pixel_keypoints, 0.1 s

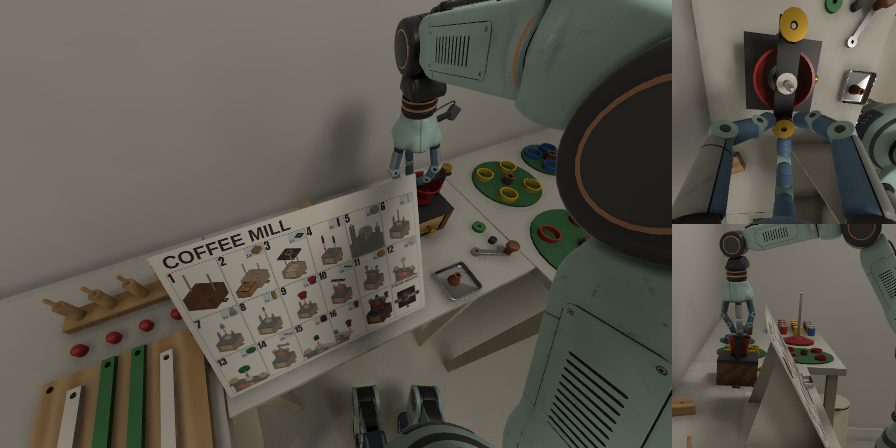R 167 -106 564, 14 63 76, -2 77 -63, 24, tips 0 -20 147, 17 10 147, -18 10 147. Camera 557, 0 -61 -79

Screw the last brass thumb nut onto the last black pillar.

R579353500573422490574434510t500503500i497498500m502498500
